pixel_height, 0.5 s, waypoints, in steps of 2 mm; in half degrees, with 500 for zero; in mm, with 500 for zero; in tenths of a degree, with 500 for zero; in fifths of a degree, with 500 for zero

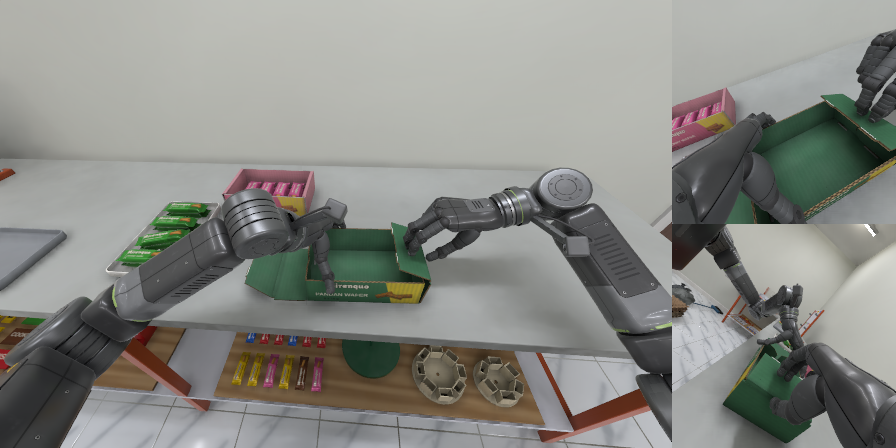R 155 352 319, -53 85 0, -85 -53 -1, 32, tips 15 24 124, 23 70 125, 6 71 126, -10 40 66, -22 39 60. L -2 389 337, 40 91 -6, -14 0 -99, 96, tips 17 34 108, 21 -129 108, 4 -127 110, -12 -130 105, -31 -125 83. Base. Head 4 28. Camera 1220, -1 66 75, 100 2 0

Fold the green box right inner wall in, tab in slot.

R414258424500500490499t500500500i501501500m500500499r501500500l500500500 L337258415500500500500t500497502i501503502m500501500r500500500l500501501
